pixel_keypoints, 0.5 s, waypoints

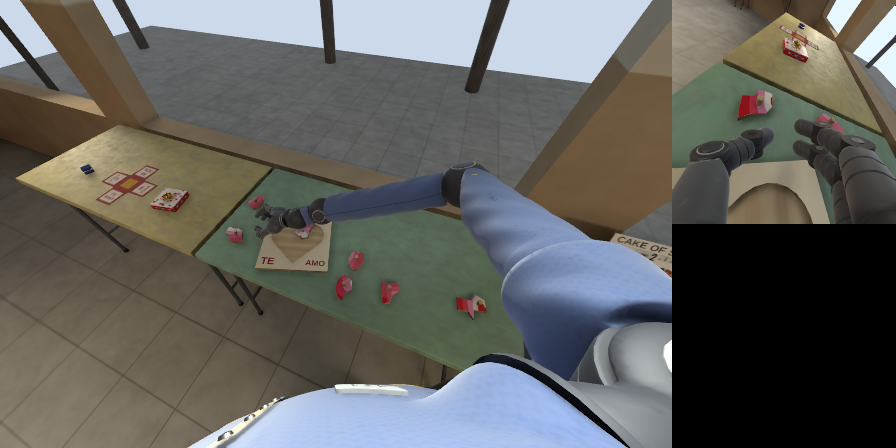R -320 -9 1036, -72 4 69, 24 -92 31, 25, tips 0 -24 177, 15 23 178, -15 23 178. Base. Head -10 50. Camera 881, 0 -64 -77

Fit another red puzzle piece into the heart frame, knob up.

R398503479390502502397490497t500500500i500499500 B500500500
